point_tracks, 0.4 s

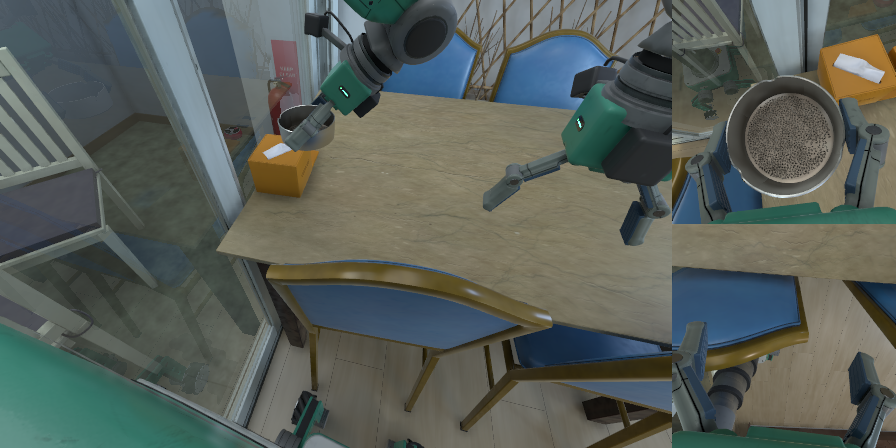R 242 -4 307, 0 66 75, 93 27 -24, 116. L -54 -162 456, -68 36 64, 23 -73 65, 93. Base. Camera 1240, 0 -66 -75
0: (641.2, 117.3, 0.217)
1: (486.9, 204.1, 0.323)
2: (624.3, 237.2, 0.290)
10: (354.8, 74.5, 0.379)
11: (311.8, 109.6, 0.492)
12: (290.9, 143.7, 0.420)
base: (0.000, 0.000, 0.000)

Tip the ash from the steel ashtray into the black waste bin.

0: (641.4, 117.7, 0.217)
1: (487.0, 204.3, 0.323)
2: (624.5, 237.4, 0.290)
10: (356.6, 55.6, 0.364)
11: (309.2, 97.9, 0.472)
12: (291.3, 128.3, 0.405)
